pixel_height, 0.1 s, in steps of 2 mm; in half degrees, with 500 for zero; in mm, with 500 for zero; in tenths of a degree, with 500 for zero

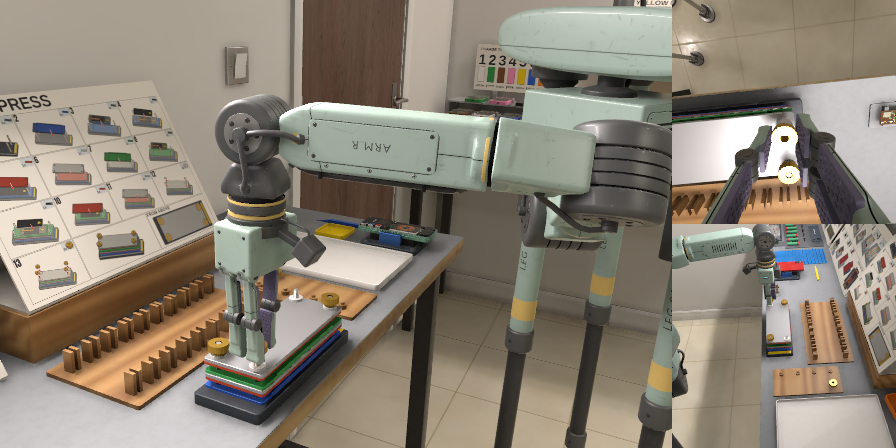R -81 359 669, 0 100 0, -54 0 -84, 24. Base. Camera 1306, 1 31 95, 100 -3 0

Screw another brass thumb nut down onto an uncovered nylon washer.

R256341471500500500488 B500500500
